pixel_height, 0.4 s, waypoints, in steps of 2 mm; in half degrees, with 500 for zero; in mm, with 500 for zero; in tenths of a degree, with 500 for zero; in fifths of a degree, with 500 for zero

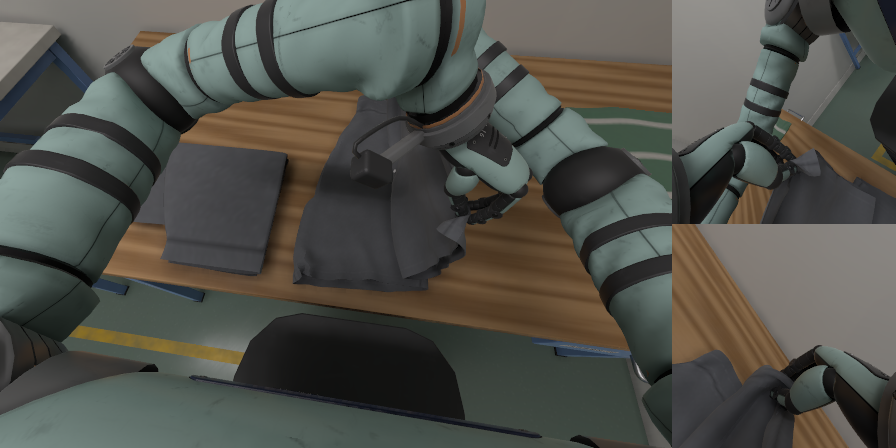R 136 386 517, 12 98 13, 4 -13 99, 0, tips 15 36 103, 18 49 105, 4 48 105. L 138 272 141, 6 100 -2, -95 6 30, 0, tips 14 -37 103, 19 -48 106, 3 -44 104. Base. Head 8 55. Camera 1301, -2 91 42, 100 2 0

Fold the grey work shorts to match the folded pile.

R400075456502498497500t502525486i499481491m500491496 L436217504501499503500t502476486i497523489m501507496 B500501500
